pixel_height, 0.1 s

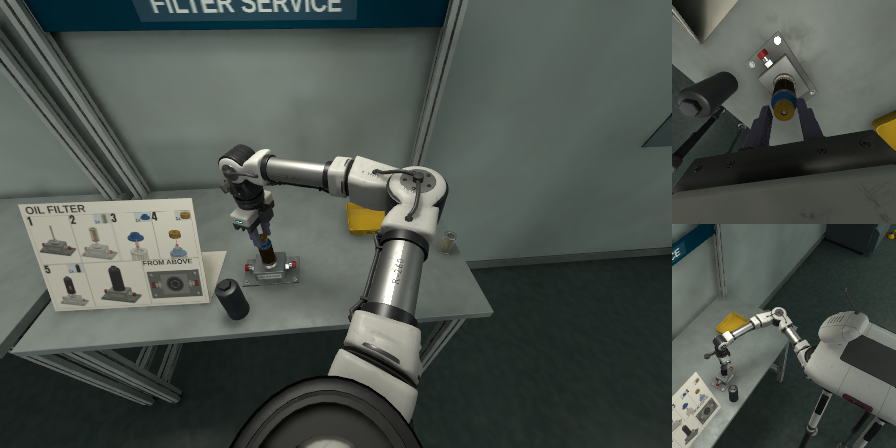R -202 504 464, 1 100 -1, 34 1 94, 35. Base. Head -5 44. Camera 666, 0 70 71, 100 0 0

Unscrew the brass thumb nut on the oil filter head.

R261236163501560499500 B500500500 E501500
